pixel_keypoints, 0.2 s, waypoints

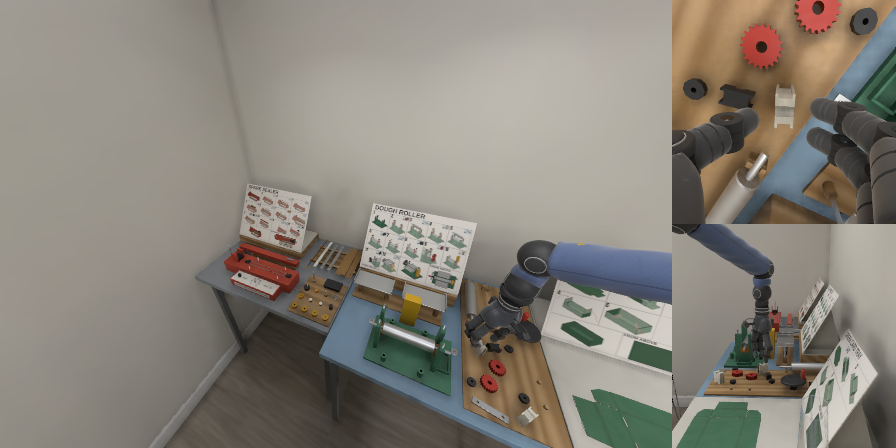R 499 381 749, 0 83 56, -100 5 -7, 45, tips 0 -34 176, 15 33 178, -15 33 178. Base. Camera 829, -1 -83 -56

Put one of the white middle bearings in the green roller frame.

R656646534649675530635677531t500507500i500493500m500492500 B500500500
